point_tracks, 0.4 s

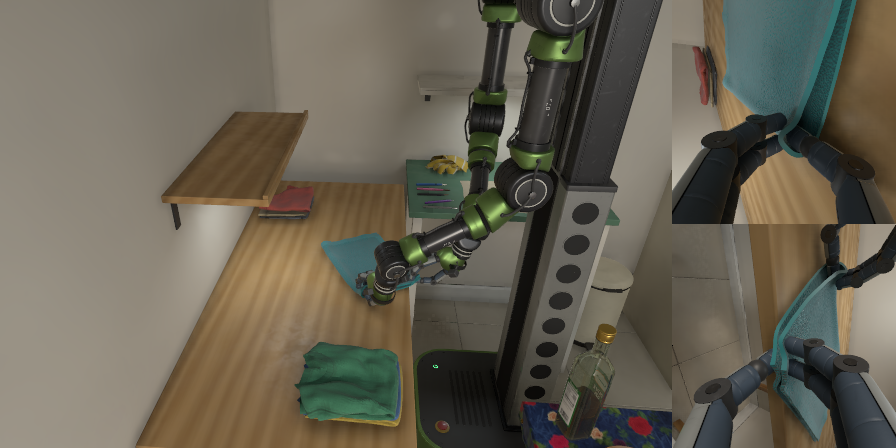R 234 156 1453, -84 46 29, -54 -73 -41, 1, tips 0 -10 147, 12 8 148, -12 7 147. L 78 179 1391, -32 10 94, 23 97 -2, 0, tips 0 10 146, 12 -6 147, -12 -5 148. Base. Camera 891, -1 -86 -51
0: (451.1, 258.2, 1.418)
1: (415.9, 278.3, 1.457)
2: (412.5, 273.5, 1.449)
3: (0.000, -0.010, 0.147)
4: (0.012, 0.008, 0.148)
5: (-0.012, 0.007, 0.147)
10: (380.0, 287.3, 1.278)
11: (363.5, 289.7, 1.391)
12: (361.9, 282.8, 1.392)
13: (0.000, 0.010, 0.146)
14: (0.012, -0.006, 0.147)
15: (-0.012, -0.005, 0.148)
base: (0.000, 0.000, 0.000)

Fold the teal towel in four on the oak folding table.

0: (448.8, 246.5, 1.416)
1: (412.9, 266.0, 1.455)
2: (409.8, 261.2, 1.447)
3: (0.000, 0.019, 0.131)
4: (0.012, -0.014, 0.136)
5: (-0.012, -0.015, 0.136)
10: (377.2, 278.2, 1.277)
11: (361.0, 279.7, 1.391)
12: (359.5, 272.7, 1.391)
13: (0.000, -0.018, 0.131)
14: (0.012, 0.014, 0.136)
15: (-0.012, 0.017, 0.136)
